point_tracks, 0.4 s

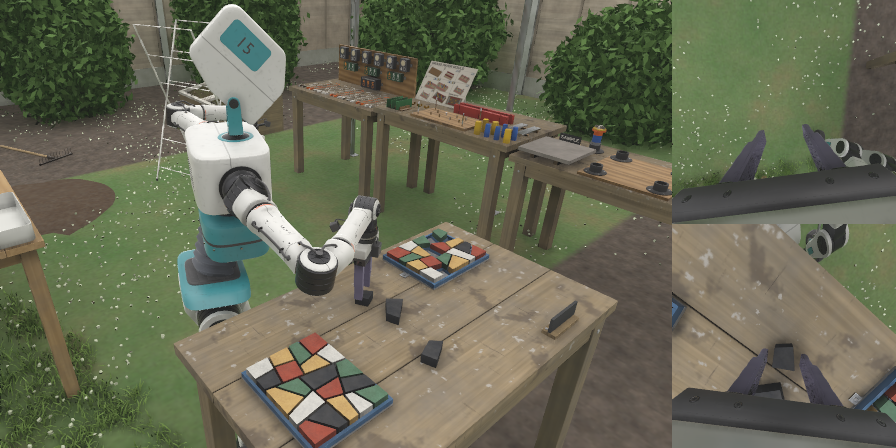R 76 187 1423, -1 88 47, 34 -43 83, 59. L -360 -233 2152, -1 88 47, 75 32 -58, 68. Base. Camera 873, 1 -88 -47
0: (363.0, 252.1, 1.367)
1: (357.0, 295.3, 1.390)
2: (365.2, 280.5, 1.456)
10: (250.5, 143.2, 2.095)
11: (259.1, 172.2, 2.127)
12: (246.0, 167.1, 2.177)
base: (0.000, 0.000, 0.000)

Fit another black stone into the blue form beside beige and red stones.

0: (362.8, 255.6, 1.372)
1: (359.1, 294.7, 1.412)
2: (363.1, 287.3, 1.445)
10: (250.5, 143.2, 2.095)
11: (259.2, 172.2, 2.127)
12: (246.0, 167.1, 2.177)
